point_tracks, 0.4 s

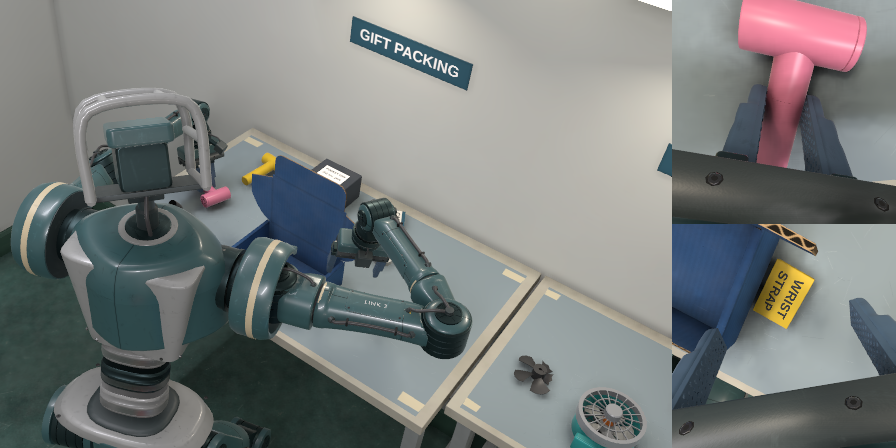R 38 100 1710, -21 57 80, 98 12 17, 94. L -346 -104 2043, 5 85 52, -79 35 -50, 27. Base. Camera 1312, 9 -76 -65
0: (365.1, 238.1, 1.614)
1: (327.0, 264.9, 1.700)
2: (377.0, 270.6, 1.720)
10: (198.4, 142.8, 1.981)
11: (196.9, 186.6, 2.032)
12: (212.4, 181.0, 2.055)
base: (0.000, 0.000, 0.000)

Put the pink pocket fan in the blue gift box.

0: (370.6, 246.8, 1.618)
1: (330.1, 273.5, 1.699)
2: (378.7, 273.8, 1.732)
10: (191.9, 141.0, 1.959)
11: (195.0, 184.9, 2.012)
12: (207.7, 178.9, 2.033)
